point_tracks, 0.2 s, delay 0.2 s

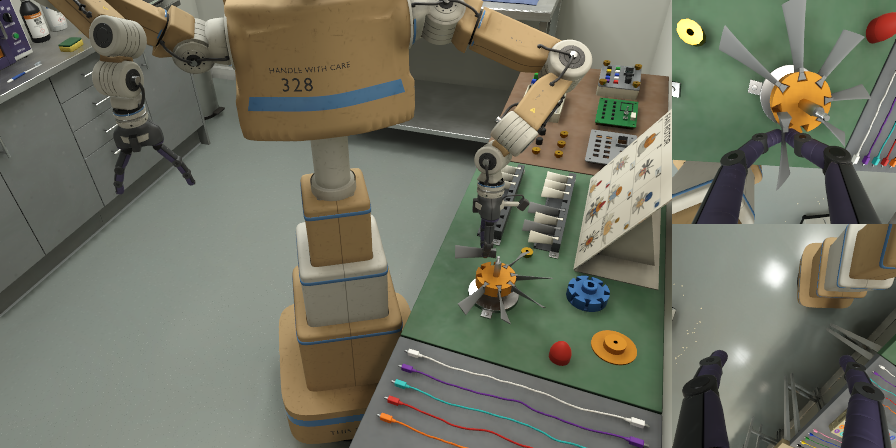R -378 -84 1162, 8 77 64, 99 -13 4, 126, tips 0 -74 146, 0 74 147. L 357 64 1332, 4 90 43, -11 44 -89, 0, tips 0 7 145, 0 -8 146. Base. Camera 1809, -8 -77 -63
0: (136.5, 132.7, 1.086)
1: (118.8, 187.1, 1.160)
2: (188.9, 178.3, 1.165)
3: (0.000, -0.074, 0.146)
4: (0.000, 0.074, 0.147)
10: (488.1, 203.7, 1.280)
11: (484.6, 251.6, 1.323)
12: (483.5, 247.6, 1.341)
13: (0.000, 0.007, 0.145)
14: (0.000, -0.008, 0.146)
base: (0.000, 0.000, 0.000)

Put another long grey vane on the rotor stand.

0: (136.4, 132.7, 1.087)
1: (118.7, 187.1, 1.160)
2: (188.8, 178.3, 1.165)
10: (473.7, 218.5, 1.262)
11: (471.3, 266.5, 1.305)
12: (470.0, 262.2, 1.323)
13: (0.000, -0.016, 0.131)
14: (0.000, 0.026, 0.123)
